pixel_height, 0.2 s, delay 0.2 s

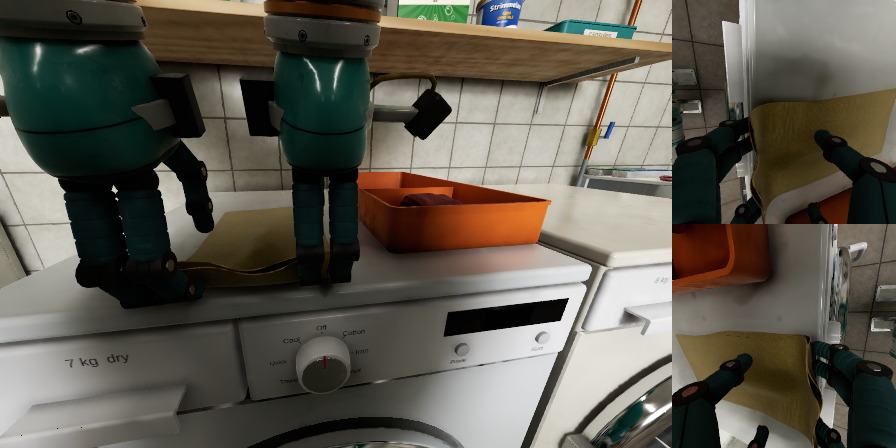R -17 81 205, -6 92 40, 14 40 -90, 64, tips 0 -44 146, 12 37 147, -12 37 147. L -130 83 182, -6 92 38, -16 -39 91, 62, tips 0 42 145, 12 -37 147, -12 -36 146. Base. Head -10 18. Camera 120, 0 31 95, 100 0 0

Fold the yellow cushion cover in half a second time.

R319242036500500500486t500508500i500492500m500492500 L186255034500500500486t500492500i500508500m500508500 B500500500
